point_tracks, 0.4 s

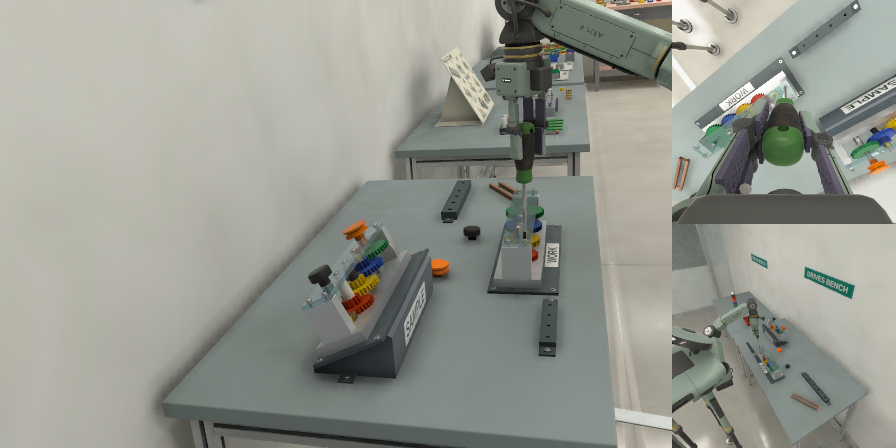R 329 -136 1210, 11 94 32, -79 28 -54, 33. Base. Camera 568, -11 -94 -32
0: (522.3, 75.4, 1.172)
1: (533.7, 141.8, 1.224)
2: (514.1, 148.3, 1.196)
base: (0.000, 0.000, 0.000)

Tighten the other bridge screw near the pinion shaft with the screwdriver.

0: (520.2, 77.8, 1.170)
1: (528.5, 147.1, 1.204)
2: (516.4, 147.7, 1.211)
